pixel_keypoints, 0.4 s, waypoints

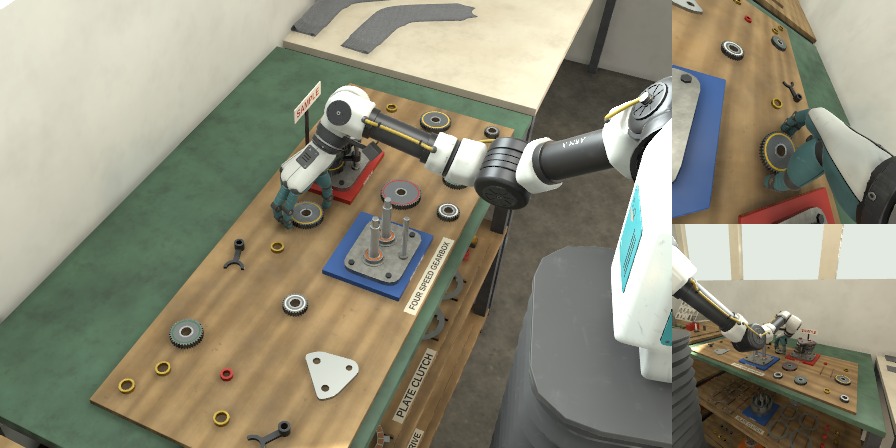R -57 -24 1512, -1 72 70, -83 38 -41, 76, tips 15 1 125, 24 92 126, 6 92 125, -10 40 66, -21 39 60. Camera 1074, 1 -71 -70

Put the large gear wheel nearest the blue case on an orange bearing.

R469409501488468500450494502t499504500i500496500m500495500r500500500l500500500
